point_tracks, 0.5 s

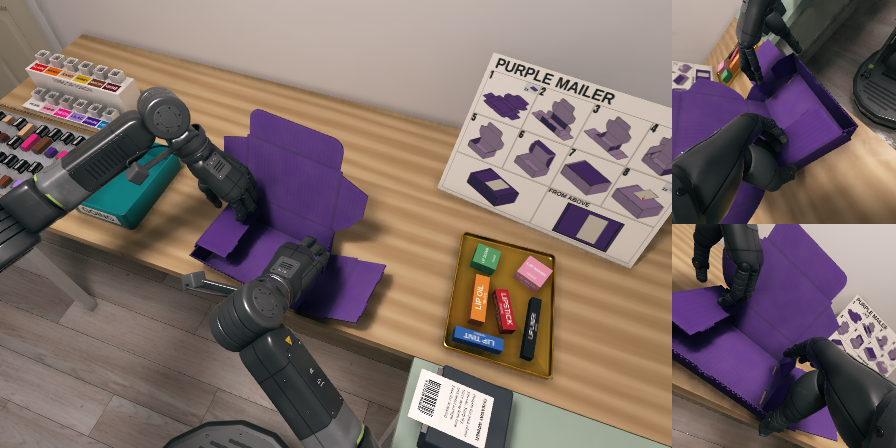R -75 96 750, 7 38 92, 37 -87 33, 96, tips 15 -13 123, 21 102 126, 4 107 126, -13 107 121, -27 101 104. L -215 -33 823, -15 42 90, -88 -46 6, 30, tips 15 -30 124, 21 -78 125, 4 -73 125, -12 -71 122, -28 -73 109. Base. Camera 754, 2 -56 -83
0: (280.2, 255.8, 0.640)
1: (279.4, 307.2, 0.731)
2: (305.8, 247.8, 0.770)
3: (0.015, -0.013, 0.123)
4: (0.021, 0.102, 0.126)
5: (0.004, 0.107, 0.126)
6: (-0.013, 0.107, 0.121)
7: (-0.027, 0.101, 0.104)
10: (219.3, 174.1, 0.715)
11: (213.7, 200.2, 0.824)
12: (236.1, 212.1, 0.821)
13: (0.015, -0.030, 0.124)
14: (0.021, -0.078, 0.125)
15: (0.004, -0.073, 0.125)
16: (-0.012, -0.071, 0.122)
17: (-0.028, -0.073, 0.109)
base: (0.000, 0.000, 0.000)

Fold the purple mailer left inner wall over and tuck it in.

0: (280.4, 254.4, 0.642)
1: (279.4, 306.2, 0.733)
2: (305.5, 247.0, 0.772)
3: (0.016, -0.012, 0.123)
4: (0.021, 0.106, 0.124)
5: (0.004, 0.107, 0.125)
7: (-0.028, 0.104, 0.102)
10: (228.4, 179.7, 0.718)
11: (219.0, 202.8, 0.826)
12: (241.0, 215.3, 0.826)
13: (0.015, -0.030, 0.123)
14: (0.021, -0.075, 0.125)
15: (0.004, -0.072, 0.125)
16: (-0.012, -0.070, 0.122)
17: (-0.028, -0.072, 0.109)
